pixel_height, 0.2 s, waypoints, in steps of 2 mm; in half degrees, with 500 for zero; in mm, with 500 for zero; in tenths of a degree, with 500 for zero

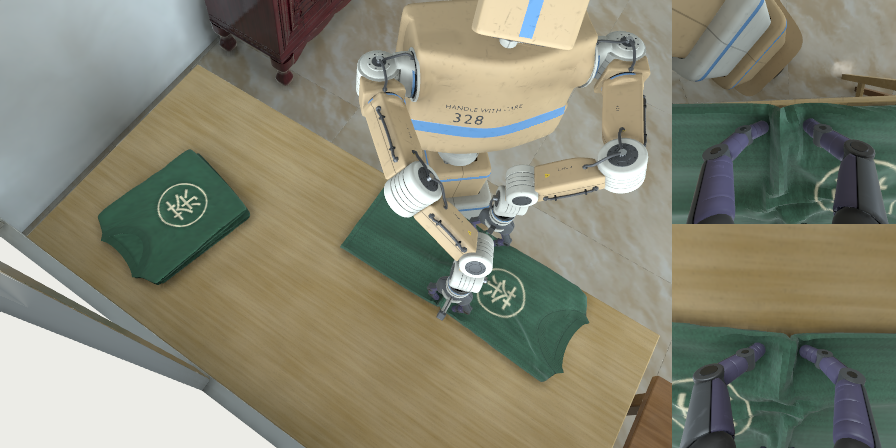R 297 1319 341, 0 100 0, -83 0 56, 39, tips 0 -30 145, 0 26 145. L 424 1319 526, 0 100 0, 83 0 -56, 40, tips 0 30 145, 0 -26 145. Base. Camera 2117, 1 92 39, 100 -1 0

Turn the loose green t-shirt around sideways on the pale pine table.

R444301398500500500520t500491501i500513501 L484236398500500500520t500508501i500487502 B500500500
